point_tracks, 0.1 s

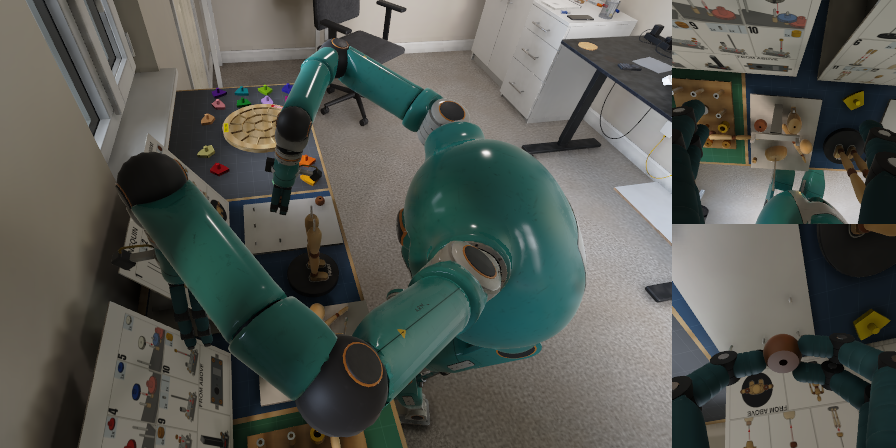R -142 -50 966, -23 67 71, 0 73 -69, 20, tips 0 -21 129, 12 18 131, -12 14 130. L -217 114 610, -4 68 73, -22 -72 66, 126, tips 0 75 145, 12 -74 147, -12 -74 147. Base. Camera 822, 4 -68 -73
0: (285.2, 165.9, 0.881)
1: (279.2, 197.4, 0.980)
2: (277.5, 208.6, 0.952)
3: (0.000, -0.021, 0.129)
4: (0.012, 0.018, 0.131)
5: (-0.012, 0.014, 0.130)
10: (178.2, 246.7, 0.522)
11: (198.3, 258.8, 0.658)
12: (197.0, 337.3, 0.562)
13: (0.000, 0.075, 0.145)
14: (0.012, -0.074, 0.147)
15: (-0.012, -0.074, 0.147)
base: (0.000, 0.000, 0.000)

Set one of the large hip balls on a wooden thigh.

0: (293.0, 157.4, 0.819)
1: (288.0, 192.5, 0.917)
2: (283.9, 199.3, 0.901)
3: (0.000, -0.018, 0.128)
4: (0.012, 0.015, 0.129)
5: (-0.012, 0.012, 0.129)
10: (178.0, 246.5, 0.522)
11: (198.1, 258.5, 0.657)
12: (196.9, 337.1, 0.562)
